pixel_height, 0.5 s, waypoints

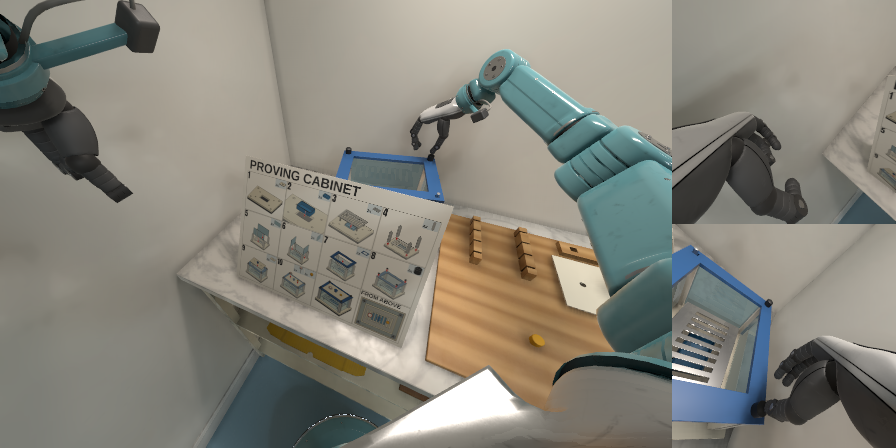R 256 304 606, 4 99 10, -79 -3 62, 30, tips 15 24 125, 24 69 126, 6 69 125. L -269 162 216, 1 100 0, 84 0 -54, 30, tips 16 -16 107, 16 -78 107, 6 -44 74. Base. Head -22 46. Camera 506, 0 72 70, 100 0 0

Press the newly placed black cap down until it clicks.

R424151187500500500501t502499500i500501500m500500500 L110188344t500500500i500500500m500500499 B500500500
